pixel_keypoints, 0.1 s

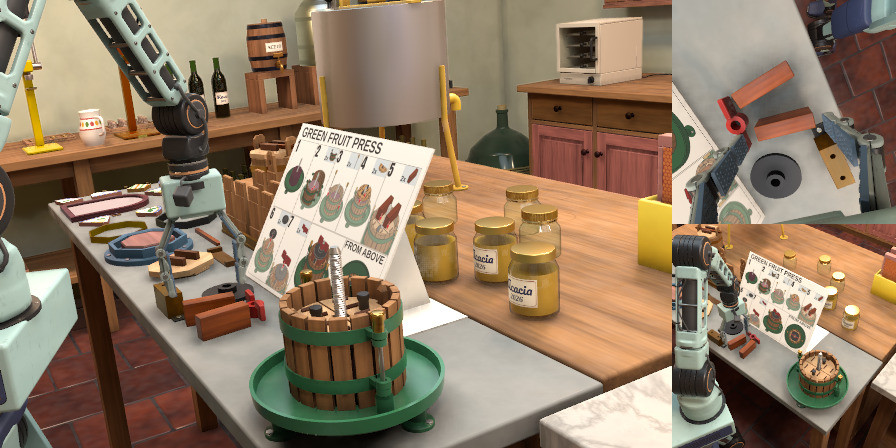R -217 95 1311, 10 96 27, -95 17 -25, 103. Base. Camera 493, -9 -96 -27

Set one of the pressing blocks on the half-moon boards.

R360481500405573501333593500
